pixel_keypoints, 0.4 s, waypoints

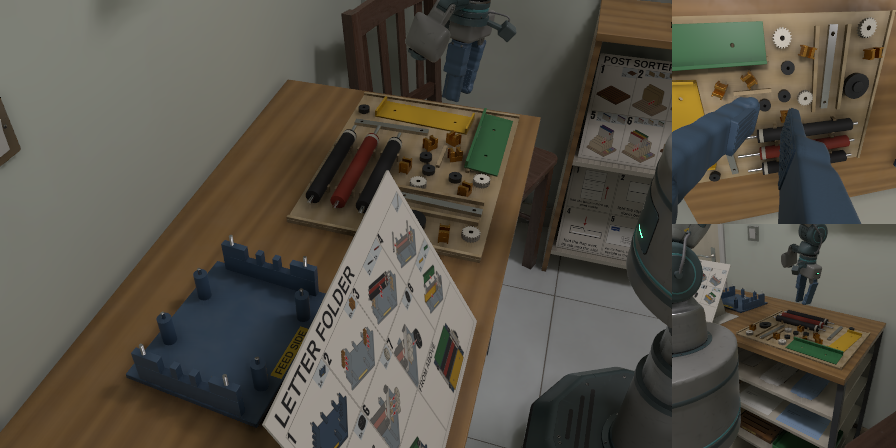R 216 -242 1247, -10 83 55, -63 38 -68, 25. Base. Camera 816, -3 -76 -65

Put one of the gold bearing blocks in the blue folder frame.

R633246600624331588610335592 B500500500
